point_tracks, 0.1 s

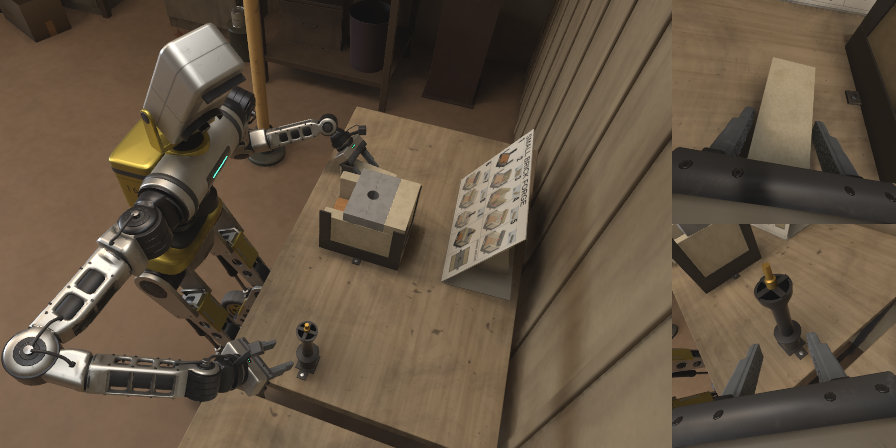R -126 290 1099, 59 -1 81, 65 61 -46, 53. L 110 -167 1635, 65 70 30, -47 68 -57, 69. Base. Camera 1193, 3 -63 -78
0: (237.1, 368.1, 1.002)
1: (268.1, 342.6, 1.116)
2: (287.9, 366.9, 1.082)
10: (345.1, 144.7, 1.599)
11: (362.6, 180.6, 1.610)
12: (374.4, 163.8, 1.660)
base: (0.000, 0.000, 0.000)

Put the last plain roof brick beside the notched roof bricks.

0: (237.3, 368.0, 1.002)
1: (268.1, 342.5, 1.116)
2: (288.0, 366.7, 1.082)
10: (345.1, 144.7, 1.599)
11: (365.3, 176.8, 1.621)
12: (371.8, 167.5, 1.649)
